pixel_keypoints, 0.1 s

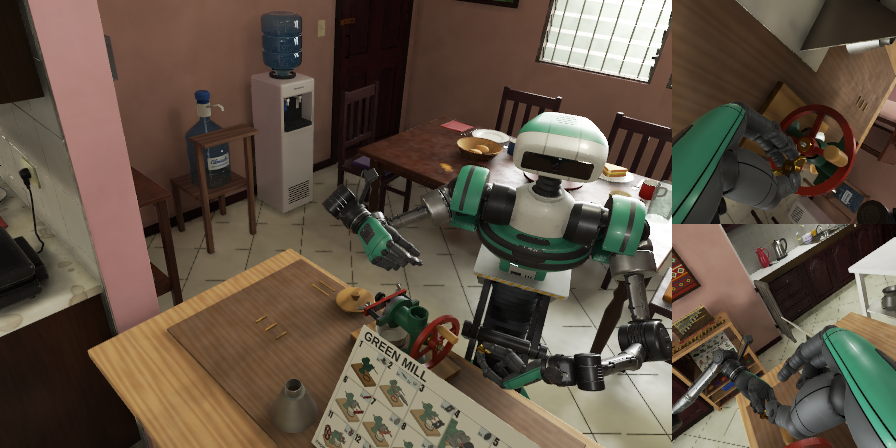R 178 73 1069, 86 46 20, -5 47 -88, 12, tips 15 28 124, 16 66 125, 6 43 74, -10 40 66, -22 39 59. L 346 299 1118, -58 -46 67, 41 -88 -25, 10, tips 15 -33 124, 24 -57 125, 6 -59 125, -10 -43 56, -22 -42 51. Base. Camera 1026, 4 -85 -52

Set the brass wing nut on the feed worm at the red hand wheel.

R533511500t500500500i500500500m500500500r500500500l500500500 L675757523636700523631710521t501488497i499505498m500505498r500501500l500500500 B500500500
